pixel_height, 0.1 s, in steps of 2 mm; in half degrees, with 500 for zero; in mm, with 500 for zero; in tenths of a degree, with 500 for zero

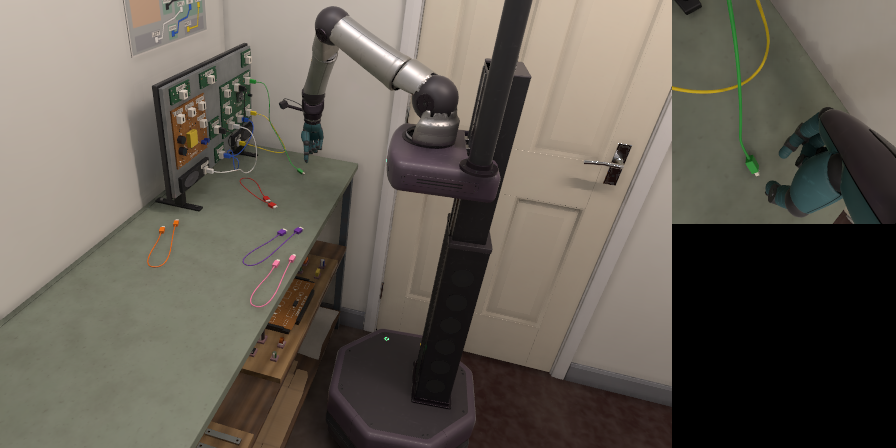R -56 763 1642, -1 86 -52, 2 52 86, 17, tips 15 24 124, 15 69 125, 7 44 74, -10 40 66, -21 39 60. Base. Camera 1667, 4 53 85, 100 -7 0

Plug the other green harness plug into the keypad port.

R305158451501501494503t500497500i500503500m500500500r500500499l500500500 B500500500
